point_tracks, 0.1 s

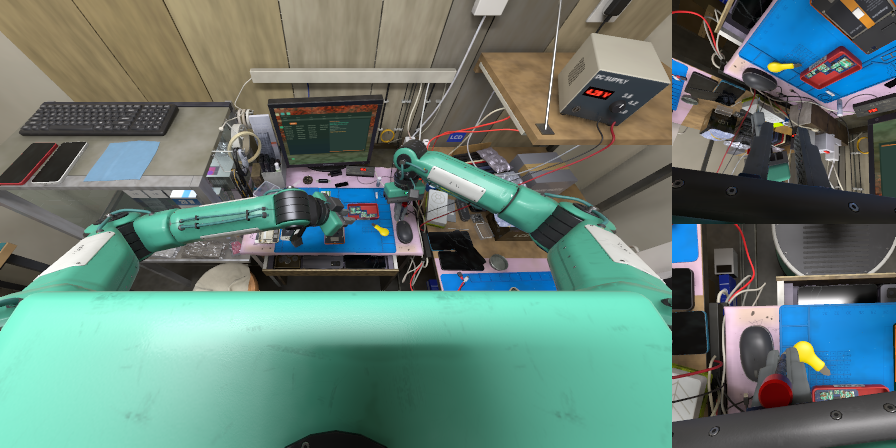R 208 -25 738, 4 76 65, -99 13 -8, 6. L 34 -21 643, 61 5 79, -50 -76 43, 22. Base. Head 0 60. Camera 765, 0 -50 -87
0: (404.0, 183.5, 0.660)
1: (402.0, 214.8, 0.739)
2: (394.4, 215.8, 0.737)
10: (319.1, 212.0, 0.547)
11: (343.0, 210.4, 0.651)
12: (350.6, 221.2, 0.634)
base: (0.000, 0.000, 0.000)
head: (-0.001, 1.049)

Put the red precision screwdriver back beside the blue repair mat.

0: (398.5, 185.4, 0.671)
1: (390.2, 220.0, 0.733)
2: (384.1, 218.4, 0.735)
10: (322.2, 212.5, 0.557)
11: (345.4, 210.8, 0.661)
12: (352.9, 221.5, 0.643)
